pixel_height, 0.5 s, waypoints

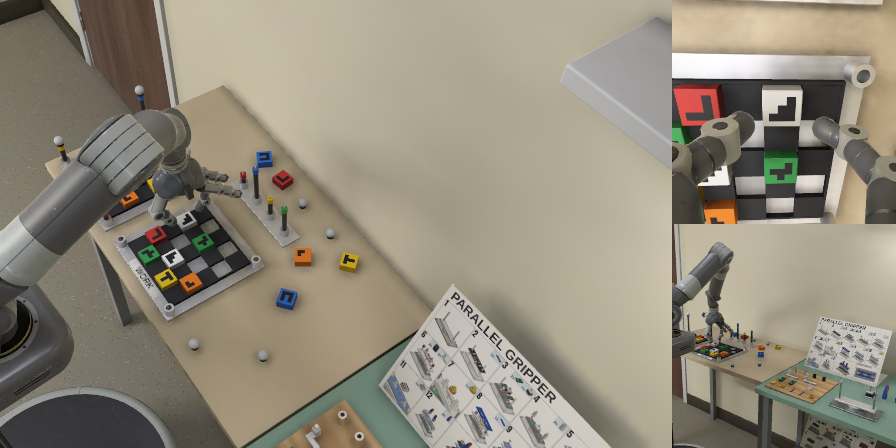R -281 1412 1105, 3 100 4, 82 -5 57, 49, tips 0 -37 176, 30 122 160, 0 35 178, -30 124 157. Base. Camera 1476, 4 79 61, 100 -5 0

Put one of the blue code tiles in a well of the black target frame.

R211217121499555500501t500500500i500503497m500500500r500500500 B500500500
